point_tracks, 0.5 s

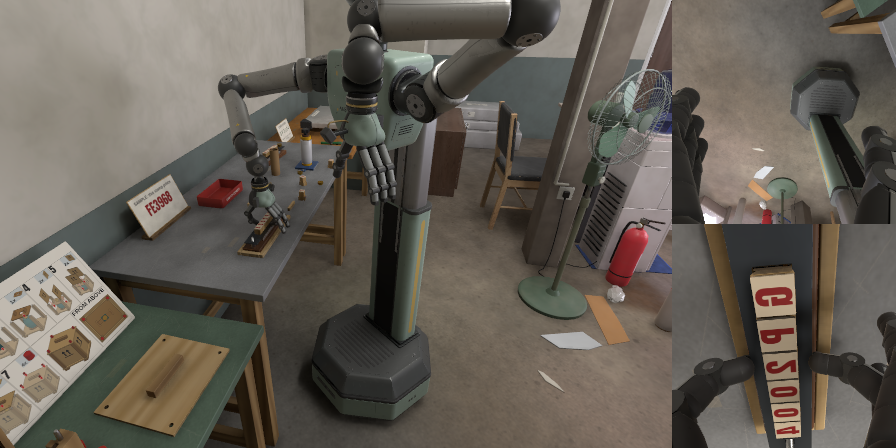R -261 5 1419, 2 87 48, 98 9 -20, 40, tips 0 -32 130, 23 80 144, 0 26 132, -23 80 144. L 48 -87 803, 0 87 50, -60 -40 69, 126, tips 0 76 145, 23 -74 147, 0 -74 147, -23 -74 147. Base. Camera 757, 0 -87 -50
0: (260.2, 194.6, 1.361)
1: (256.3, 223.5, 1.425)
2: (271.7, 225.0, 1.413)
3: (0.000, -0.032, 0.130)
4: (0.023, 0.080, 0.144)
5: (0.000, 0.026, 0.132)
6: (-0.023, 0.080, 0.144)
10: (360.0, 123.7, 0.743)
11: (336.9, 170.4, 0.854)
12: (382.1, 193.1, 0.752)
13: (0.000, 0.076, 0.145)
14: (0.023, -0.074, 0.147)
15: (0.000, -0.074, 0.147)
16: (-0.023, -0.074, 0.147)
base: (0.000, 0.000, 0.000)

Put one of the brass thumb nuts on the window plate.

0: (260.3, 195.4, 1.363)
1: (245.8, 223.3, 1.436)
2: (282.8, 226.7, 1.407)
3: (0.000, -0.075, 0.145)
4: (0.023, 0.102, 0.129)
5: (0.000, 0.074, 0.147)
6: (-0.023, 0.103, 0.129)
10: (359.6, 123.7, 0.743)
11: (336.5, 170.4, 0.853)
12: (381.7, 193.1, 0.752)
